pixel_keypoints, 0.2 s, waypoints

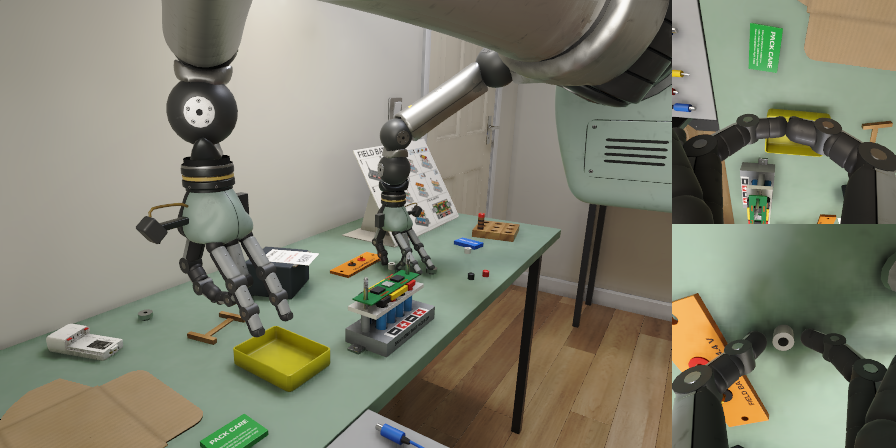R 140 93 1168, 1 96 28, 67 20 -72, 28, tips 0 -24 145, 23 101 130, 0 22 146, -23 101 131. L -146 98 587, 2 96 26, -80 -15 58, 0, tips 0 10 128, 23 -91 138, 0 -4 130, -23 -91 138. Base. Camera 428, -1 -96 -27

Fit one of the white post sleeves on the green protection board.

R556485500549551498561557503t500505500i500502499m500495500r500502498 L375477500t500498500i500500500m500503499r500500499 B500500500
